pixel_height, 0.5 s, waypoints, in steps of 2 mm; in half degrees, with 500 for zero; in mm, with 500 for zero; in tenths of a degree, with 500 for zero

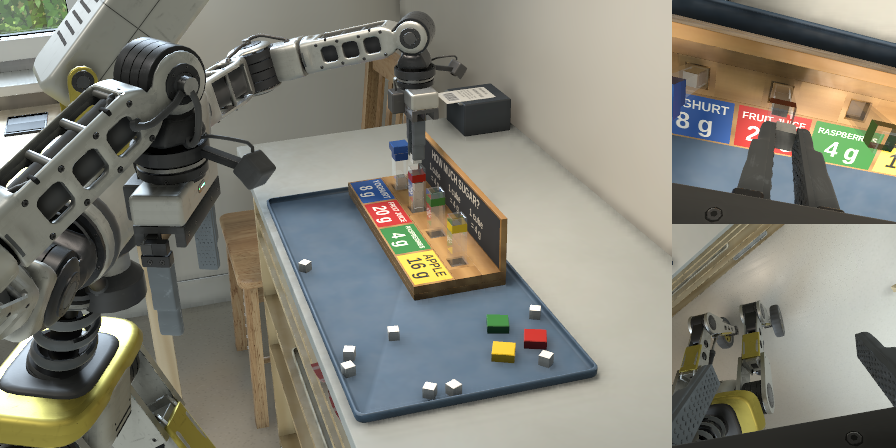R -164 447 777, 0 100 0, -16 0 -99, 110. L 104 627 1530, 0 100 -1, 23 -1 -97, 15. Base. Camera 1624, -3 45 89, 100 6 0

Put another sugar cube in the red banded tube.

R190287589 L416152496500500500496 B500500500
